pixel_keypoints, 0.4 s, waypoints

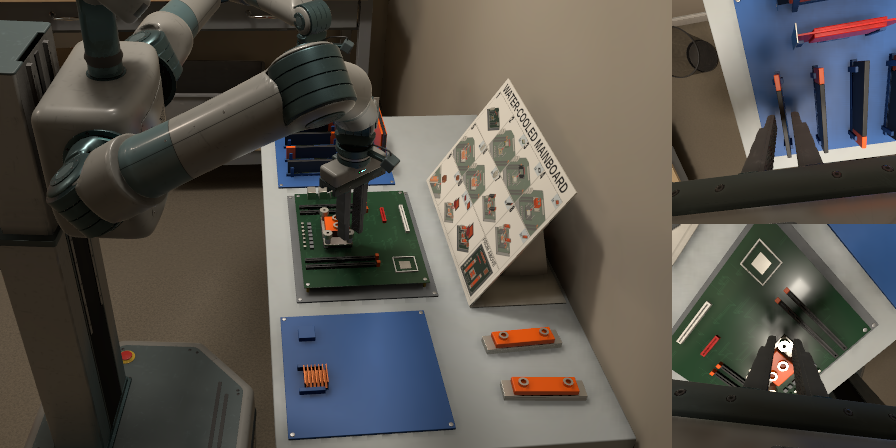R 29 11 1523, -3 79 61, -76 38 -53, 26. L -64 -264 1893, -4 79 61, 10 61 -78, 23. Base. Camera 1863, 4 -79 -61

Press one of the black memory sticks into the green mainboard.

R516432500521501499506512501 L474278503474350503473337503 B500500500
